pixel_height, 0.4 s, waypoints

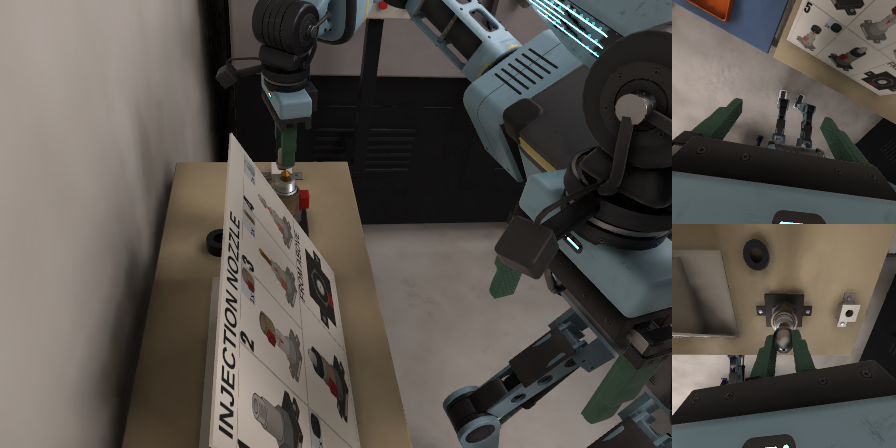R -47 483 743, 1 100 0, -34 0 94, 22. L 187 325 264, 0 100 0, -34 0 94, 110. Base. Camera 636, 5 64 76, 100 -7 0

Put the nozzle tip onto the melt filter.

R285162133500500500478 B500500500
